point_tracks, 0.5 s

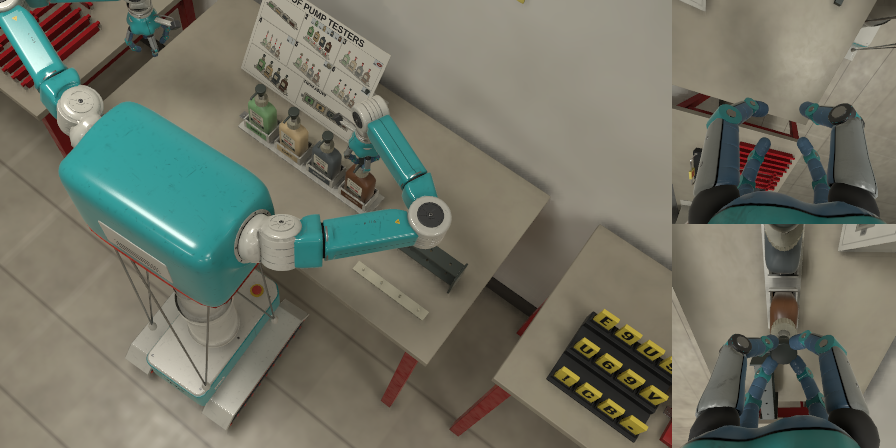R 70 -164 1838, -4 41 91, 99 -10 9, 22, tips 0 -17 123, 17 0 122, 0 18 123, -18 0 123. L -482 -468 1871, -5 43 90, 46 81 -36, 50, tips 0 31 123, 31 0 123, 0 -32 123, -32 0 123. Base. Camera 1796, 4 -42 -91
0: (366.4, 134.3, 1.728)
1: (354.5, 159.5, 1.836)
2: (370.7, 158.1, 1.839)
3: (0.000, -0.017, 0.123)
4: (0.017, 0.000, 0.122)
5: (0.000, 0.018, 0.123)
6: (-0.018, 0.000, 0.123)
10: (140.5, 10.7, 1.763)
11: (154.1, 52.5, 1.859)
12: (144.4, 33.1, 1.884)
13: (0.000, 0.031, 0.123)
14: (0.031, 0.000, 0.123)
15: (0.000, -0.032, 0.123)
16: (-0.032, 0.000, 0.123)
base: (0.000, 0.000, 0.000)

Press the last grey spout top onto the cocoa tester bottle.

0: (366.2, 137.5, 1.742)
1: (357.2, 162.3, 1.850)
2: (367.5, 161.4, 1.852)
3: (0.000, 0.006, 0.108)
4: (-0.015, 0.000, 0.099)
5: (-0.001, -0.016, 0.099)
6: (0.015, 0.000, 0.099)
10: (140.7, 10.7, 1.763)
11: (154.3, 52.5, 1.859)
12: (144.5, 33.1, 1.884)
13: (0.000, 0.032, 0.123)
15: (0.000, -0.031, 0.123)
